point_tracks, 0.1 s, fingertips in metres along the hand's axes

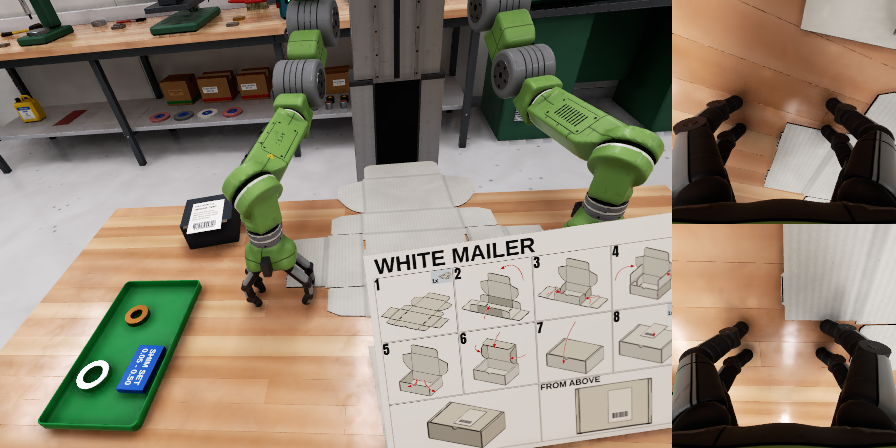R -107 139 775, 10 77 63, 99 -7 -8, 79, tips 18 -47 147, 18 48 146, -18 47 146, -18 -48 146. L 462 92 740, 10 77 63, -97 23 -12, 92, tips 18 54 146, 18 -54 146, -18 -55 147, -18 55 147. Base. Camera 601, -10 -77 -63
0: (269.3, 248.6, 0.700)
1: (257.7, 293.2, 0.779)
2: (306.2, 290.6, 0.771)
3 thumb: (0.018, -0.047, 0.147)
4 index: (0.018, 0.048, 0.146)
5 middle: (-0.018, 0.047, 0.146)
6 ring: (-0.018, -0.048, 0.146)
10: (595.3, 222.8, 0.665)
11: (549.0, 278.2, 0.733)
12: (601.0, 263.9, 0.747)
13 thumb: (0.018, 0.054, 0.146)
14 index: (0.018, -0.054, 0.146)
15 middle: (-0.018, -0.055, 0.147)
16 ring: (-0.018, 0.055, 0.147)
base: (0.000, 0.000, 0.000)

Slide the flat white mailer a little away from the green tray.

0: (271.9, 240.2, 0.719)
1: (260.5, 284.4, 0.799)
2: (307.4, 281.8, 0.791)
4 index: (0.018, 0.048, 0.147)
10: (588.5, 214.3, 0.684)
11: (544.0, 268.9, 0.753)
12: (594.7, 255.2, 0.766)
15 middle: (-0.018, -0.054, 0.146)
16 ring: (-0.018, 0.054, 0.146)
